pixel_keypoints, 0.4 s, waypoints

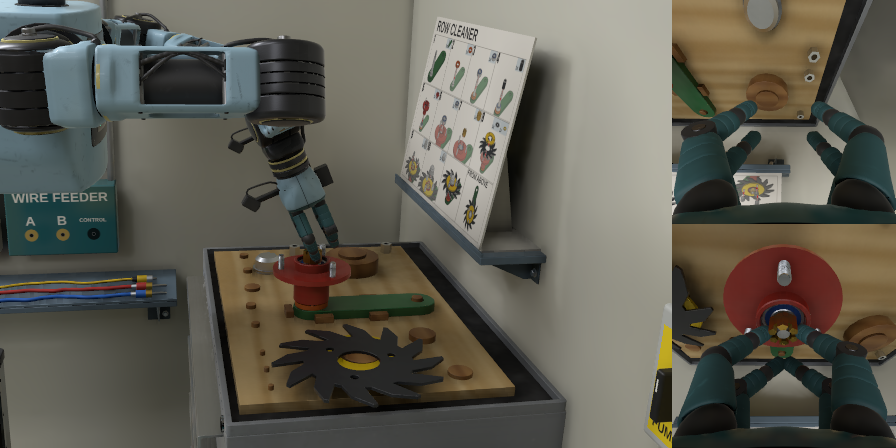R -22 34 1330, 34 87 36, -23 -30 93, 21, tips 18 -19 131, 19 18 131, -19 6 127, -19 -6 127. L -67 -78 1536, 39 85 35, -19 -30 94, 53, tips 18 35 131, 19 -35 131, -19 -34 131, -19 34 131. Base. Camera 563, 4 -95 -30

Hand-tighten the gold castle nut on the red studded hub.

R463425519476537496488532482t501513496i500478491m500493496r500508496 L437349500460429498466442501t500500500i500500500m500500500r500500500 B500500500
